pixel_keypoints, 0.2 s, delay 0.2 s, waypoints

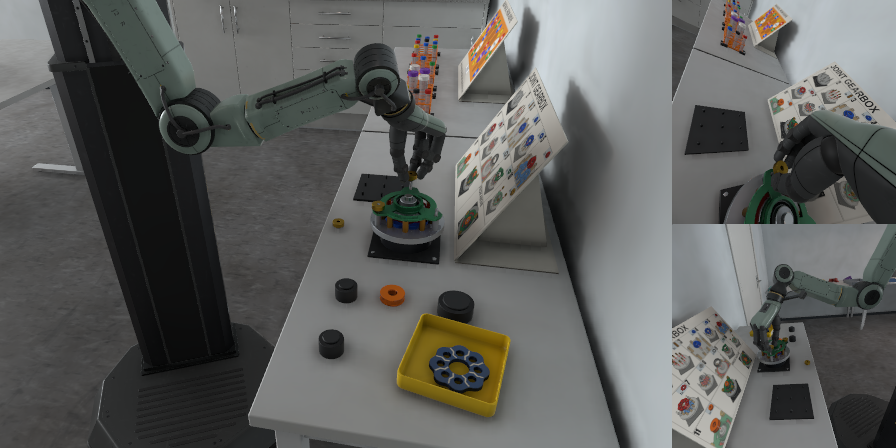R 153 -107 1034, 2 84 54, 77 -35 53, 17, tips 19 37 148, 31 73 150, 8 74 150, -13 52 68. Base. Camera 603, -2 -84 -54

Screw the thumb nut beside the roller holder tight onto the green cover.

R577343505570429509577424501t501515495i499493498m500492497r500500500 B500500500
